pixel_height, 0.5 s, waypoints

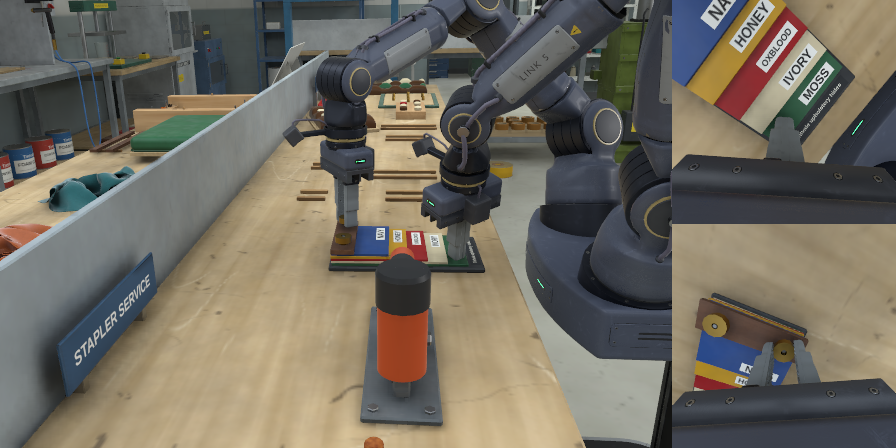R 10 336 972, 0 100 0, -39 0 92, 23. L 177 362 878, 2 97 26, 87 -14 47, 0. Base. Camera 388, -1 34 94, 100 2 0

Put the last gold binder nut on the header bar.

R346216052500640500490 L456252021500500500501 B500500500
